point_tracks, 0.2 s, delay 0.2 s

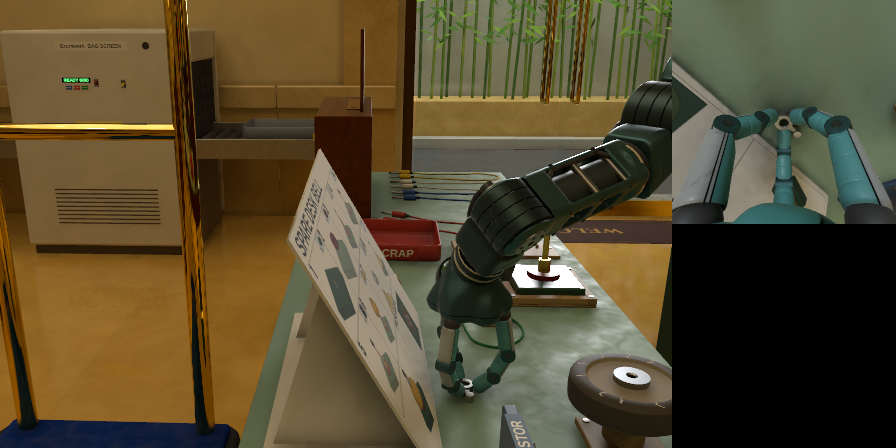R 161 194 822, 1 96 30, 34 28 -90, 17, tips 0 -17 152, 14 8 152, -15 8 152. Base. Camera 1323, 0 -96 -29
0: (469.0, 289.6, 0.787)
1: (456.6, 371.6, 0.839)
2: (471.8, 386.0, 0.805)
3: (0.000, -0.017, 0.152)
4: (0.014, 0.008, 0.152)
5: (-0.015, 0.008, 0.152)
base: (0.000, 0.000, 0.000)

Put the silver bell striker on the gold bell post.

0: (471.8, 279.2, 0.784)
1: (459.8, 365.4, 0.828)
2: (468.7, 373.8, 0.808)
3: (0.000, -0.009, 0.148)
4: (0.004, 0.003, 0.147)
5: (-0.005, 0.003, 0.147)
